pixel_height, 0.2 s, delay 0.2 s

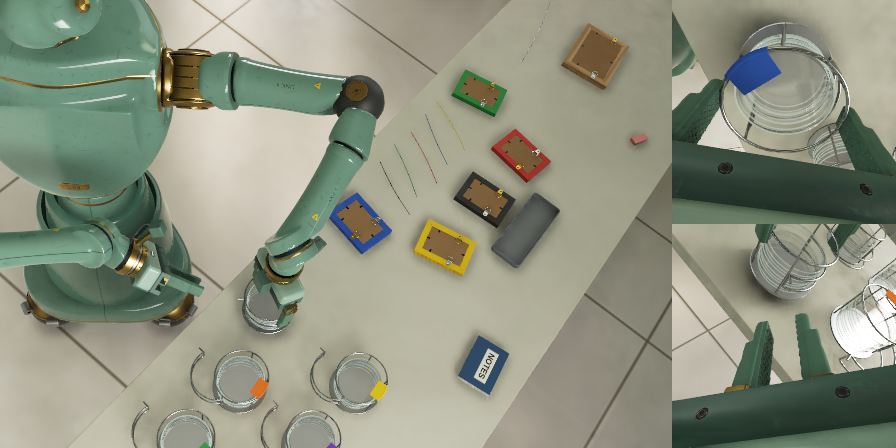R -49 1349 564, 85 51 -13, 23 -58 -78, 22. L 97 1352 552, -8 100 -5, 45 -1 -89, 102. Camera 1436, 15 87 47, 99 -17 0

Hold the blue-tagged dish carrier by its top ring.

R194285087 L252288087500485501490
